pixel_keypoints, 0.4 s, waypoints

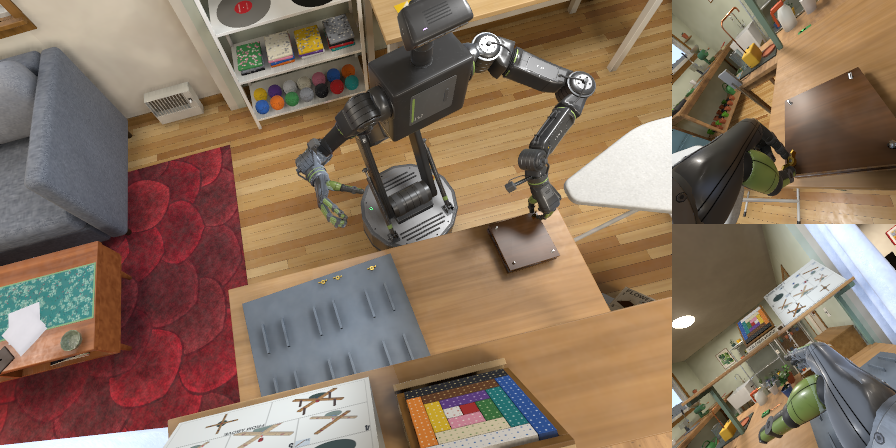R 45 -56 1137, 90 38 -22, -43 68 -59, 96, tips 15 -12 123, 21 106 124, 4 106 125, -13 107 122, -28 104 102. L 677 -36 1362, 14 39 91, -58 -71 40, 4, tips 15 -34 124, 16 -61 125, 7 -44 74, -10 -40 66, -21 -39 59. Base. Camera 2226, -14 -40 -91

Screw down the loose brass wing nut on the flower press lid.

R477447500 L709459500696481498697486501t501485495i503516494m500500497r500500497l501500496 B500500500
